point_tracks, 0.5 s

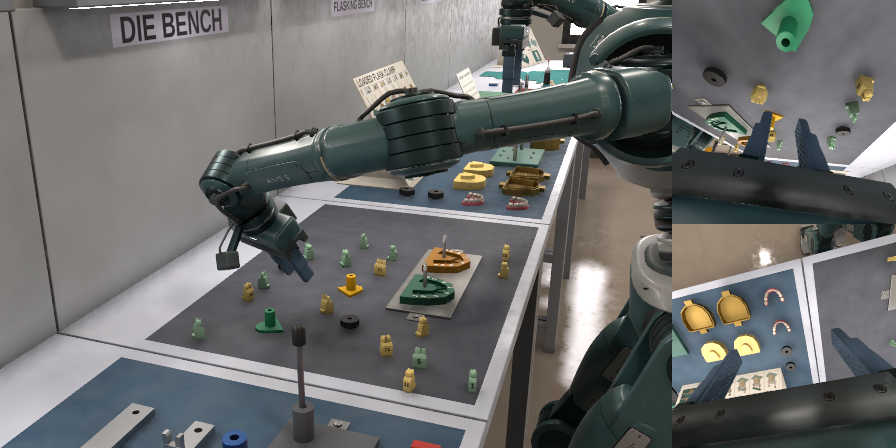R 372 -299 1510, 1 94 33, -36 31 -88, 110. L -61 70 1103, 42 63 65, -71 -23 67, 30. Base. Camera 1355, -1 -95 -33
0: (514.7, 23.2, 1.471)
1: (514.6, 77.9, 1.567)
2: (506.1, 86.2, 1.453)
10: (258.1, 218.9, 1.025)
11: (285.2, 264.1, 1.119)
12: (306.7, 272.8, 1.086)
base: (0.000, 0.000, 0.000)

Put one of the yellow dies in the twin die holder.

0: (514.8, 23.4, 1.471)
1: (514.6, 78.1, 1.568)
2: (506.1, 86.3, 1.453)
10: (245.6, 197.6, 1.094)
11: (242.0, 265.3, 1.150)
12: (262.7, 270.5, 1.130)
